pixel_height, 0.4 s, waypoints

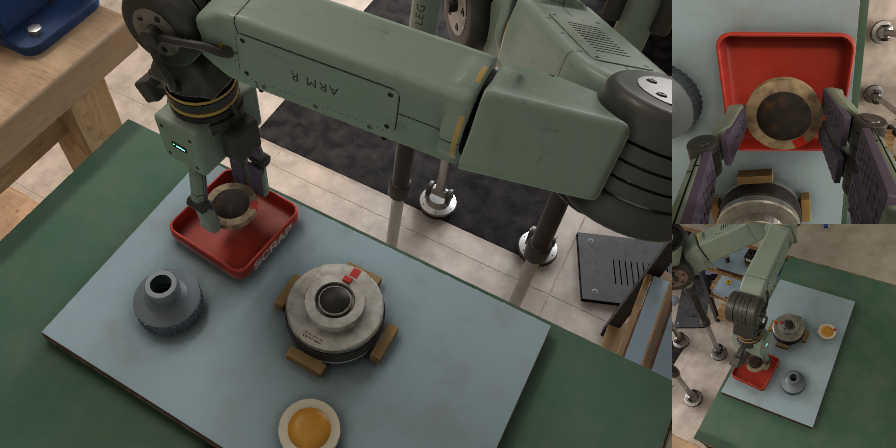R -118 571 432, 1 100 0, 58 -1 82, 55. Camera 652, 0 82 57, 100 1 0

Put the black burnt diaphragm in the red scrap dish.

R228195080500503502494
